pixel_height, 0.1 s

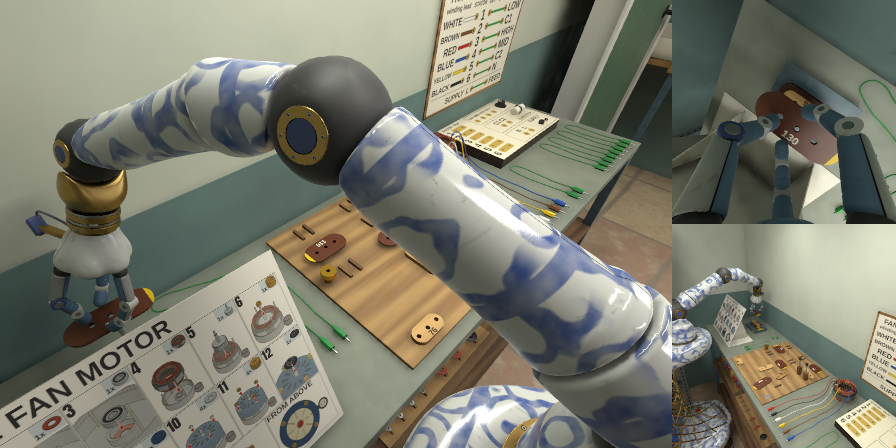R -351 466 338, -25 94 -24, 66 35 66, 36, tips 0 -14 147, 29 14 150, -29 13 149. Base. Camera 632, 0 65 76, 100 0 0

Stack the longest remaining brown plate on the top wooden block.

R096313162500500500485t500500500i489498497m512498497 B500500500
